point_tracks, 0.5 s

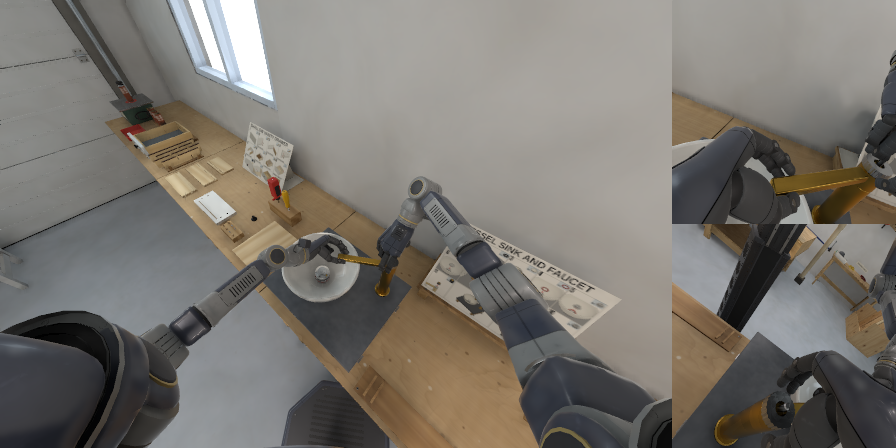R 177 117 704, 0 65 76, -67 56 -49, 55, tips 15 12 125, 24 81 126, 6 82 126, -10 40 66, -21 39 59. L 23 108 742, 80 50 33, -20 74 -64, 17, tips 15 -31 125, 24 -63 125, 6 -63 125, -10 -43 56, -22 -42 50. Base. Camera 1680, 0 -65 -76
0: (399.6, 237.2, 0.613)
1: (397.6, 252.9, 0.722)
2: (384.6, 268.2, 0.686)
3: (0.015, 0.012, 0.125)
4: (0.024, 0.081, 0.126)
5: (0.006, 0.082, 0.126)
6: (-0.010, 0.040, 0.066)
7: (-0.021, 0.039, 0.059)
10: (311.8, 238.2, 0.702)
11: (340.9, 260.4, 0.730)
12: (343.0, 251.0, 0.754)
13: (0.015, -0.031, 0.125)
14: (0.024, -0.063, 0.125)
15: (0.006, -0.063, 0.125)
16: (-0.010, -0.043, 0.056)
17: (-0.022, -0.042, 0.050)
base: (0.000, 0.000, 0.000)

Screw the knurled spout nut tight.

0: (399.9, 237.2, 0.612)
1: (393.7, 250.9, 0.726)
2: (388.9, 270.2, 0.680)
4: (0.024, 0.082, 0.126)
5: (0.007, 0.082, 0.125)
6: (-0.010, 0.040, 0.065)
10: (311.6, 238.2, 0.702)
11: (341.2, 258.5, 0.734)
12: (342.4, 252.8, 0.749)
13: (0.018, -0.045, 0.121)
14: (0.023, -0.056, 0.123)
15: (0.006, -0.056, 0.123)
16: (-0.010, -0.043, 0.055)
17: (-0.021, -0.041, 0.051)
